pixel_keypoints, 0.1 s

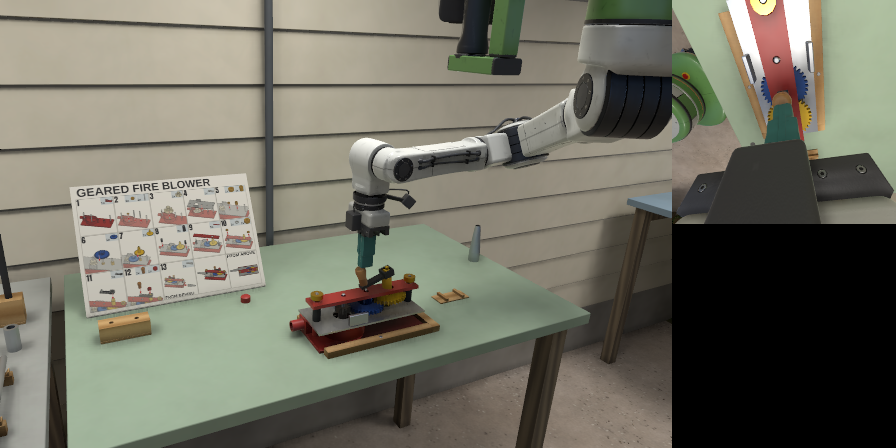R 63 79 1121, -4 94 33, -44 -32 84, 0. Base. Camera 609, 4 -94 -33

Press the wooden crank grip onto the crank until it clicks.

R532478502531561499526554504 B500500500
